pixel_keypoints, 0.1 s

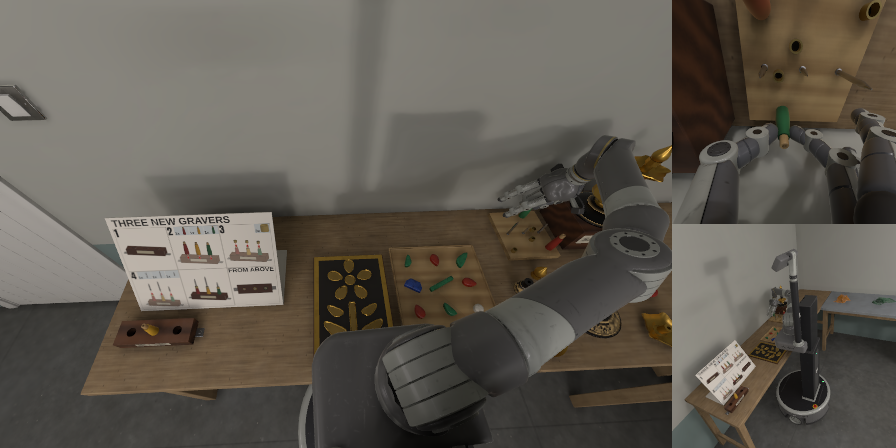R 677 -65 970, -8 40 91, -100 2 -9, 13, tips 0 -20 176, 30 96 176, 0 16 178, -30 96 176. Base. Head -6 54. Camera 834, 0 -58 -81

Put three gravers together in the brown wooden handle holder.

R721444500696470499691471500t500508497i500500500m500488495r500500500 B500500500 E500500
